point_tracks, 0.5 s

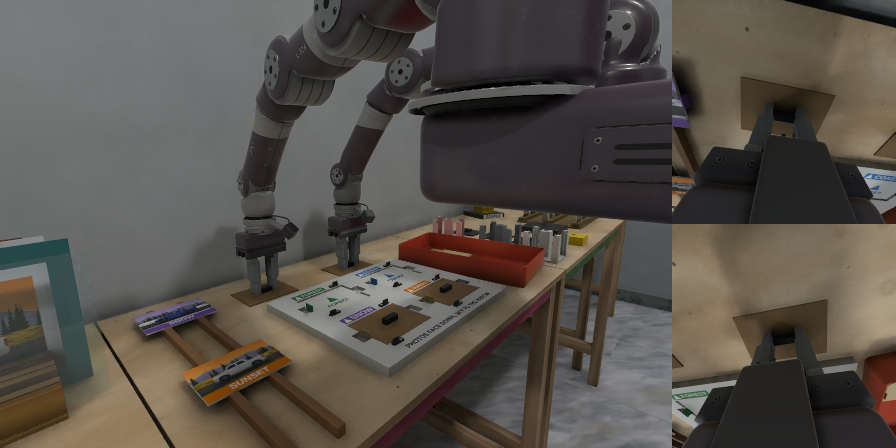R 32 97 919, 3 98 20, 73 -16 66, 31. L -156 134 771, 3 98 19, 73 -15 67, 31. Base. Camera 300, -3 -98 -20
0: (346.4, 215.0, 0.895)
1: (340.4, 262.8, 0.902)
2: (354.3, 258.4, 0.936)
10: (259.2, 230.8, 0.748)
11: (273.0, 281.5, 0.788)
12: (252.9, 287.8, 0.754)
base: (0.000, 0.000, 0.000)

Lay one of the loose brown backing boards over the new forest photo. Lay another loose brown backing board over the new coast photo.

0: (347.0, 205.2, 0.888)
1: (342.0, 253.1, 0.897)
2: (353.9, 249.7, 0.925)
10: (259.2, 219.2, 0.741)
11: (271.6, 271.4, 0.779)
12: (254.3, 276.4, 0.750)
